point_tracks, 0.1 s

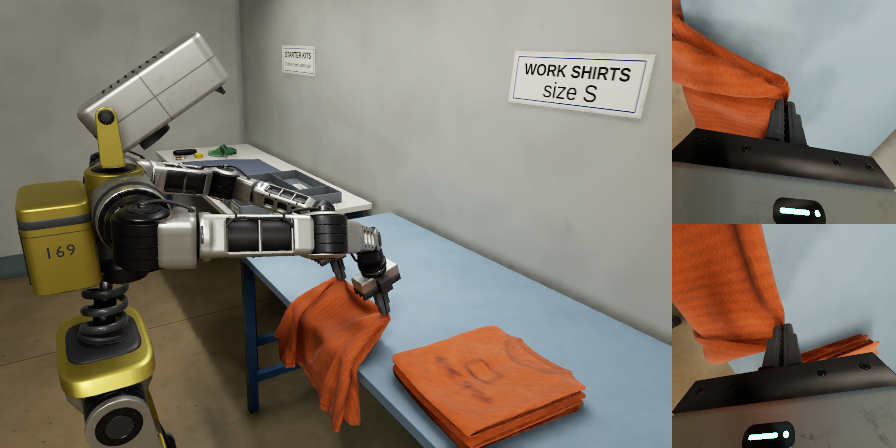R 122 215 1246, 25 84 48, 82 -44 36, 2. L 14 149 1419, 25 85 47, 82 -44 35, 3. Base. Camera 724, 2 -94 -34
0: (373.1, 270.1, 1.189)
1: (379.7, 309.8, 1.242)
2: (386.5, 305.4, 1.250)
10: (329.1, 240.1, 1.363)
11: (342.9, 272.5, 1.423)
12: (336.4, 276.3, 1.415)
base: (0.000, 0.000, 0.000)

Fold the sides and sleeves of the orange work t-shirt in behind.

0: (373.8, 270.4, 1.190)
1: (380.6, 309.9, 1.244)
2: (386.7, 305.9, 1.251)
10: (329.7, 240.4, 1.364)
11: (342.9, 273.1, 1.424)
12: (337.3, 276.4, 1.417)
base: (0.028, 0.000, 0.000)
